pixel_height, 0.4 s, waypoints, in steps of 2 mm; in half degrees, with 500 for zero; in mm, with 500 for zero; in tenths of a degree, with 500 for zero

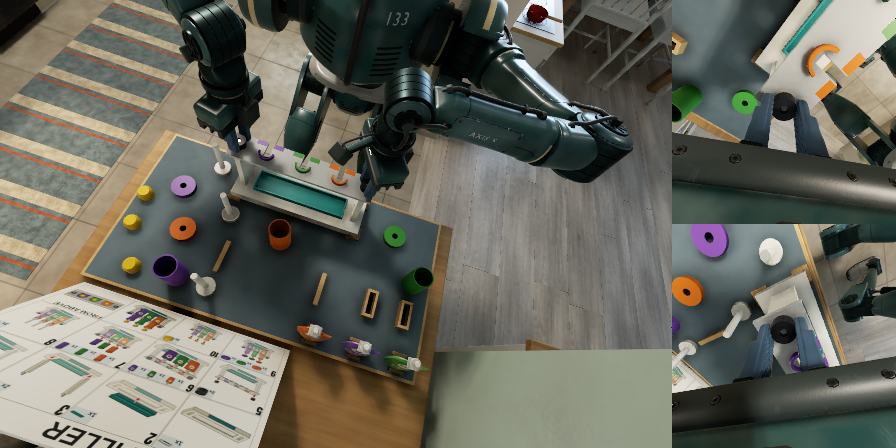R -114 490 374, 0 100 0, 49 0 87, 24. L 134 491 298, 0 100 -1, -19 0 98, 23. Base. Camera 1416, 13 91 39, 99 -14 0

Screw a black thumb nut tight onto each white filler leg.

R238139462500501500515 L367183463500501500511 B500500500
